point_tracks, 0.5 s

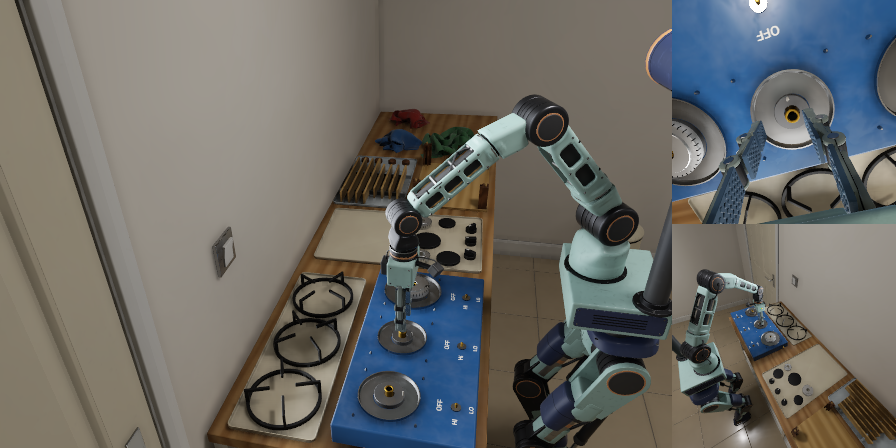R 165 225 1360, 6 86 51, -29 51 -81, 51. Base. Camera 1886, -5 -86 -51
0: (402.4, 275.3, 1.298)
1: (404.8, 305.6, 1.389)
2: (399.4, 324.1, 1.331)
base: (0.000, 0.000, 0.000)

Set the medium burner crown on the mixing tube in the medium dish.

0: (407.2, 239.7, 1.381)
1: (412.5, 267.1, 1.484)
2: (400.6, 290.3, 1.401)
